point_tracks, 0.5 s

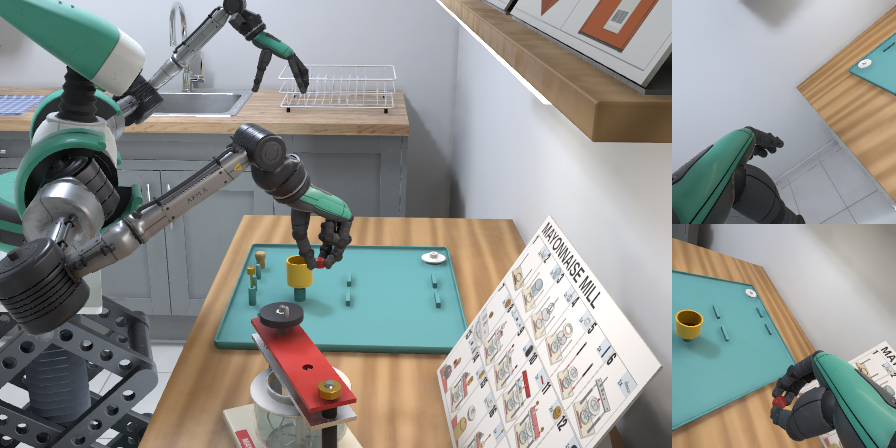R -25 53 1168, -1 93 37, 83 -19 52, 7, tips 16 35 124, 24 57 125, 6 57 125, -11 42 56, -22 42 51. L -139 -333 1898, -1 94 35, -100 -2 5, 96, tips 15 12 123, 21 -106 124, 4 -106 125, -13 -107 122, -28 -104 102. Base. Camera 640, 0 -94 -35
0: (318.4, 182.4, 1.124)
1: (310.7, 260.0, 1.161)
2: (325.8, 256.1, 1.175)
3: (0.016, 0.035, 0.124)
4: (0.024, 0.057, 0.125)
5: (0.006, 0.057, 0.125)
6: (-0.011, 0.042, 0.056)
7: (-0.022, 0.042, 0.051)
10: (277.4, 36.9, 1.856)
11: (254.8, 86.6, 1.901)
12: (302.0, 87.3, 1.895)
13: (0.015, 0.012, 0.123)
14: (0.021, -0.106, 0.124)
15: (0.004, -0.106, 0.125)
16: (-0.013, -0.107, 0.122)
17: (-0.028, -0.104, 0.102)
base: (0.000, 0.000, 0.000)

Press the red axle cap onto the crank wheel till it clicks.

0: (295.7, 190.8, 1.006)
1: (289.5, 276.5, 1.044)
2: (302.4, 273.3, 1.054)
3: (0.018, 0.045, 0.121)
4: (0.022, 0.050, 0.123)
5: (0.006, 0.053, 0.123)
6: (-0.010, 0.042, 0.056)
7: (-0.021, 0.041, 0.051)
10: (277.4, 37.1, 1.856)
11: (254.8, 86.7, 1.901)
12: (301.9, 87.5, 1.896)
